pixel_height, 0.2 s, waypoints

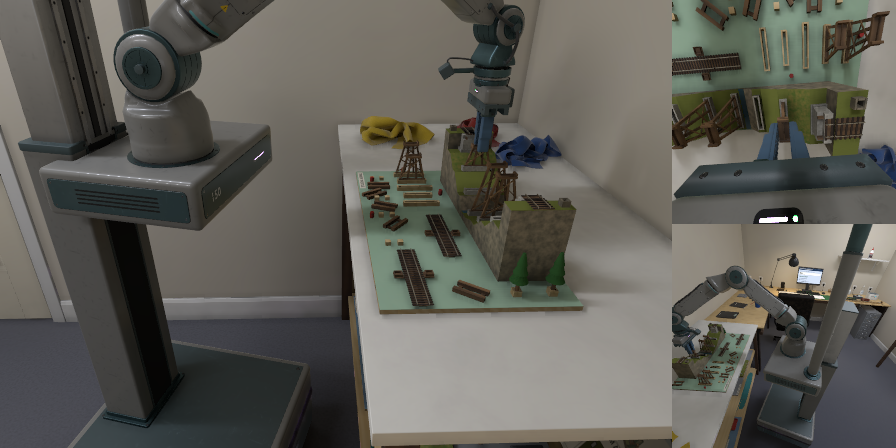R 296 307 923, 0 100 0, -3 0 100, 15. Base. Camera 440, 0 47 88, 100 0 0

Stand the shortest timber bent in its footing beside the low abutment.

R480143132500500500515 B500500500
